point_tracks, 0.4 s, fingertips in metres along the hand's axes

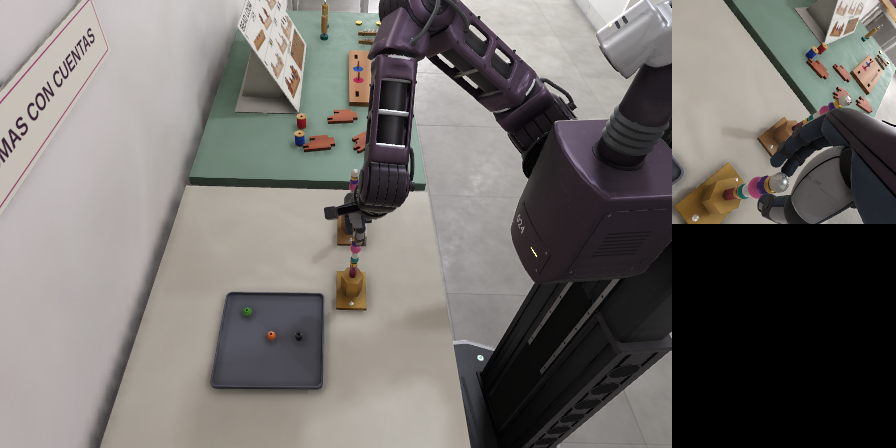R 36 18 854, 1 77 64, -22 -62 75, 24, tips 13 22 104, 20 58 106, 6 58 105, -8 34 55, -18 32 50. Base. Camera 832, 3 -67 -74
0: (356.2, 178.7, 0.777)
1: (358.0, 240.9, 0.838)
2: (352.0, 225.6, 0.870)
3 thumb: (0.013, 0.022, 0.104)
4 index: (0.020, 0.058, 0.106)
5 middle: (0.006, 0.058, 0.105)
6 ring: (-0.008, 0.034, 0.055)
7 little: (-0.018, 0.032, 0.050)
base: (0.000, 0.000, 0.000)

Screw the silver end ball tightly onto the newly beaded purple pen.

0: (350.3, 182.6, 0.770)
1: (366.8, 236.2, 0.845)
2: (345.1, 230.2, 0.862)
7 little: (-0.017, 0.033, 0.049)
